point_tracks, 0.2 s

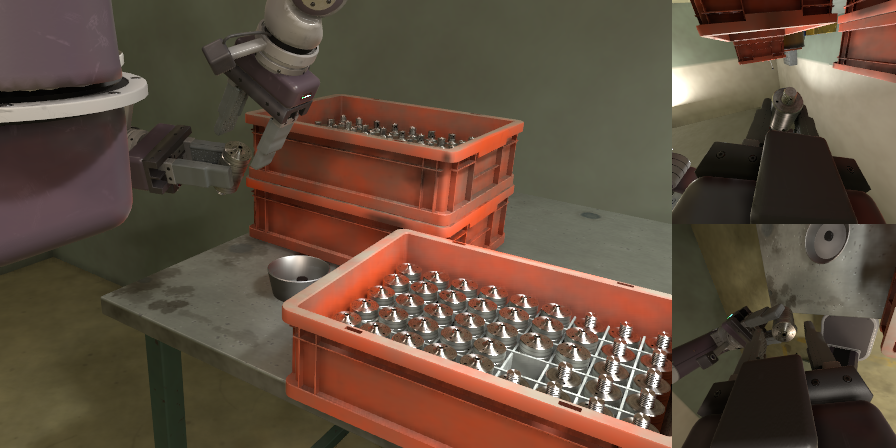R -112 -102 762, -41 65 64, 72 66 -21, 55. L -135 -72 791, 96 15 -22, 27 -59 76, 35. Camera 446, 3 -93 -36
0: (278.2, 59.4, 0.685)
1: (222.5, 120.2, 0.769)
2: (265.1, 159.2, 0.754)
10: (144.4, 153.9, 0.818)
11: (237.0, 155.3, 0.812)
12: (219.7, 177.7, 0.770)

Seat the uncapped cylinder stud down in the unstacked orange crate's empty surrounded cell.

0: (273.6, 67.1, 0.692)
1: (218.9, 126.4, 0.777)
2: (261.0, 165.2, 0.761)
10: (144.2, 153.8, 0.818)
11: (235.3, 157.0, 0.808)
12: (221.1, 175.3, 0.774)
